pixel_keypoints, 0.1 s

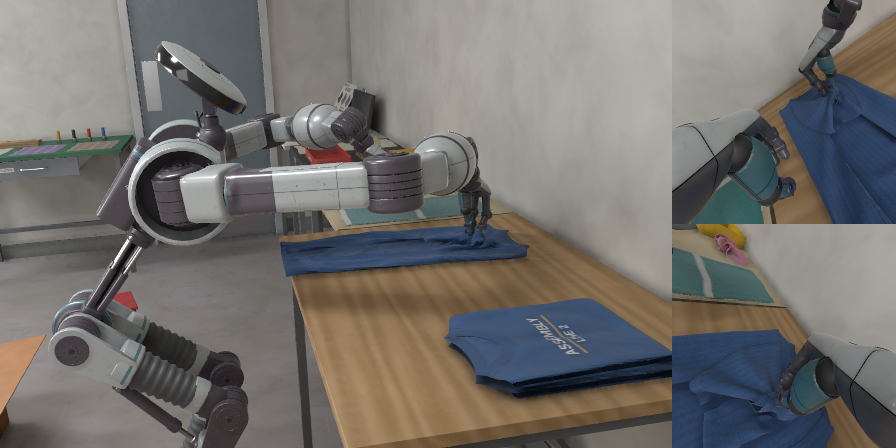R 383 10 1830, 2 97 26, 68 -20 70, 0, tips 21 47 154, 29 64 155, 4 59 153. L 165 -81 1977, 5 96 27, -99 8 -10, 31, tips 21 -33 153, 30 -83 154, 6 -84 154. Base. Camera 608, -5 -96 -28

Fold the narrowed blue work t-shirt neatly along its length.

R636443499633507499637505499t505539482i499472487m502491495 L552400500546459500560458500t500500500m500500500 B500500500
